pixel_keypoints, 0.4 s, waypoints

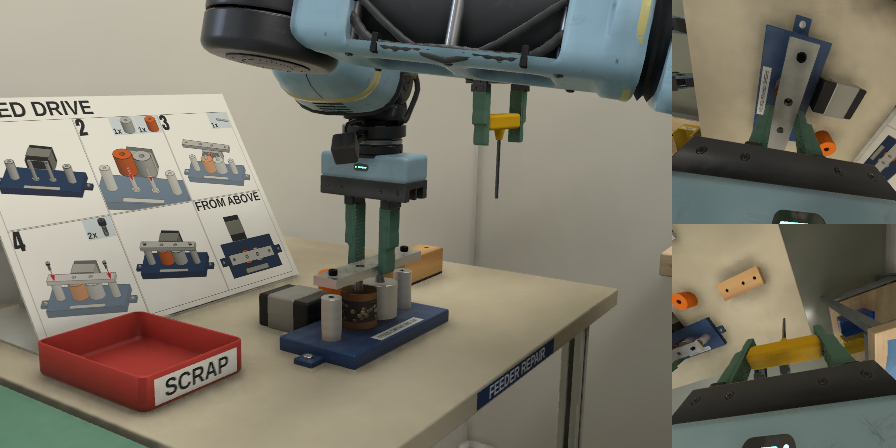R 234 -127 1103, -1 98 18, 70 -13 71, 79. L 40 40 865, -1 98 19, -81 -12 57, 29. Base. Camera 289, 0 -98 -19

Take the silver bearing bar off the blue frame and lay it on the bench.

R665239500643368503677364497 L549374485539533476555536495 B500500500
